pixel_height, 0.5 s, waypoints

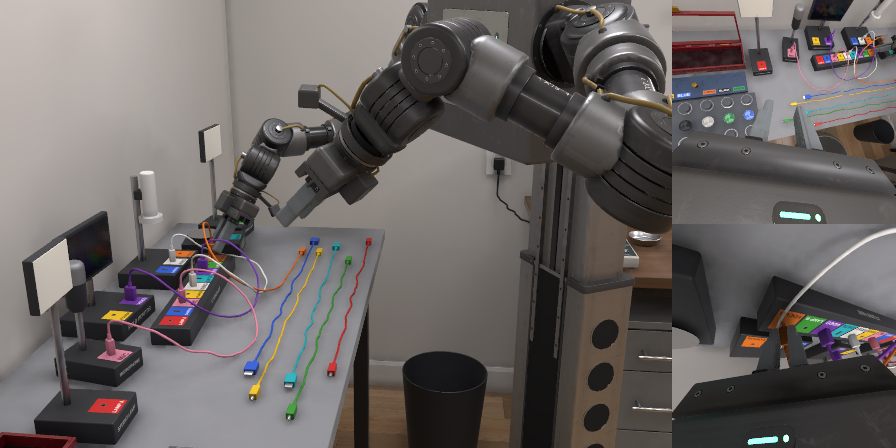R -278 562 1595, -48 82 -31, 55 0 -84, 12. L -56 278 915, -62 70 35, 50 0 87, 30. Base. Camera 625, 0 31 95, 100 2 0

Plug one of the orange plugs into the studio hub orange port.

R216251047500500500488 L294211347 B500500500
